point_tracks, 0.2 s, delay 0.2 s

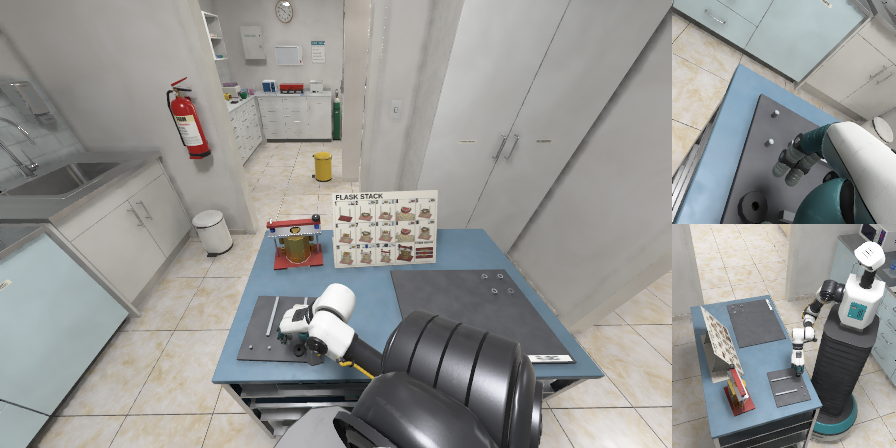R -104 321 612, 0 78 62, -97 -15 19, 40, tips 15 19 125, 24 74 125, 7 74 126, -10 40 66, -22 39 60. Base. Head -51 38. Camera 1558, 0 -79 -62
0: (291.7, 317.5, 0.538)
1: (307.3, 343.1, 0.607)
2: (286.7, 337.7, 0.618)
3: (0.015, 0.019, 0.125)
4: (0.024, 0.074, 0.125)
5: (0.007, 0.074, 0.126)
6: (-0.010, 0.040, 0.066)
7: (-0.022, 0.039, 0.060)
base: (0.000, 0.000, 0.000)
head: (-0.883, 0.663)

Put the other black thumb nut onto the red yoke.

0: (290.8, 317.4, 0.538)
1: (306.5, 343.1, 0.607)
2: (286.0, 337.7, 0.618)
7: (-0.021, 0.039, 0.059)
